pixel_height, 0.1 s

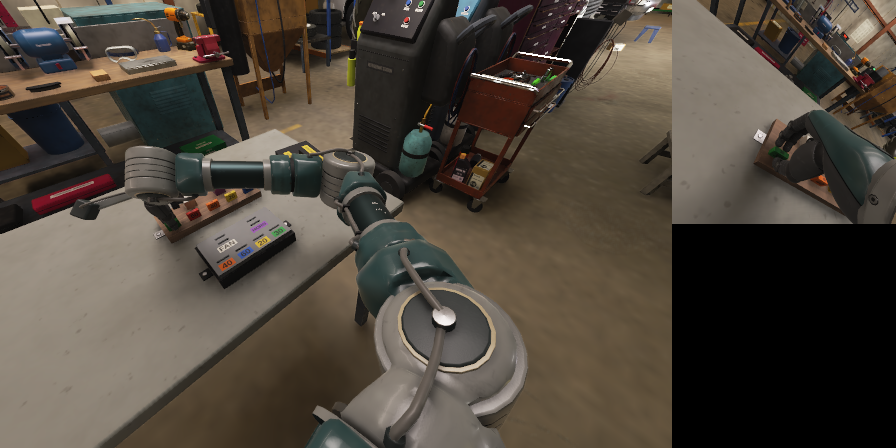R -387 416 403, -7 100 6, -70 -9 71, 15, tips 15 32 125, 24 62 125, 6 62 126, -10 40 66, -21 39 60. Base. Camera 460, 0 72 69, 100 0 0

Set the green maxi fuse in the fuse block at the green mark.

R170221043500501501492t500506500i500495500m500495500r500500500l500499500 B500500500
